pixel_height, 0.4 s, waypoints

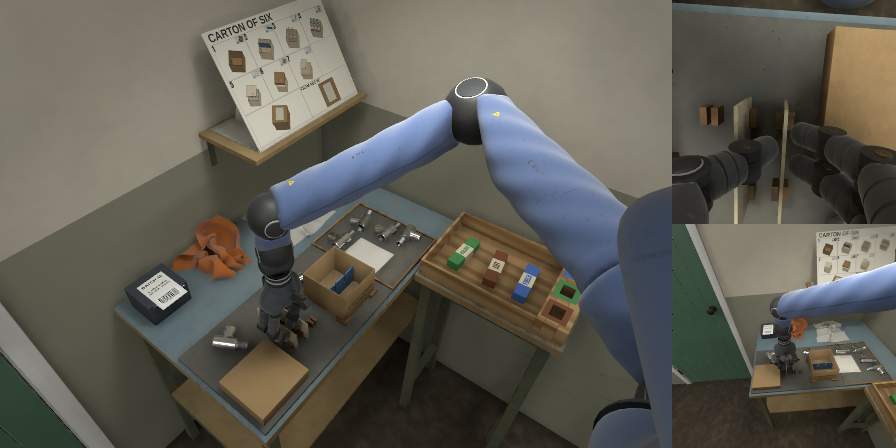R -126 917 651, 0 100 0, -62 0 -79, 9, tips 0 -16 176, 15 15 178, -15 15 178. Base. Camera 988, 0 67 75, 100 0 0

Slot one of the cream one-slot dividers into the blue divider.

R284326071500500500492t500504500i500496500m500496500 B500500500
